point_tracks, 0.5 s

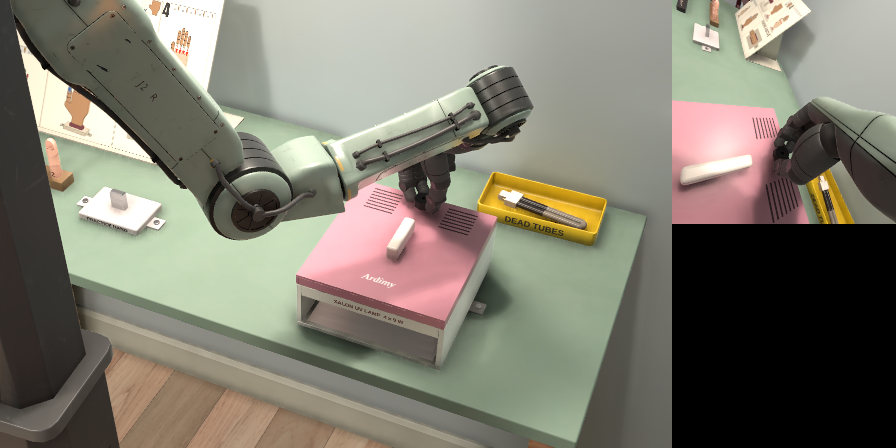R 127 -41 1462, -1 77 63, -43 -58 70, 18, tips 16 36 148, 31 72 150, 7 74 150, -13 49 74. Base. Camera 1017, 1 -77 -64
0: (427.9, 126.5, 1.385)
1: (428.5, 202.2, 1.448)
2: (415.9, 187.8, 1.475)
3: (0.016, 0.036, 0.148)
4: (0.031, 0.072, 0.150)
5: (0.007, 0.074, 0.150)
6: (-0.013, 0.049, 0.074)
base: (0.000, 0.000, 0.000)

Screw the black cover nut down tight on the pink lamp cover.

0: (428.5, 126.3, 1.384)
1: (420.6, 199.1, 1.453)
2: (424.9, 190.3, 1.469)
3: (0.025, 0.065, 0.138)
4: (0.028, 0.056, 0.144)
5: (0.007, 0.058, 0.144)
6: (-0.013, 0.051, 0.068)
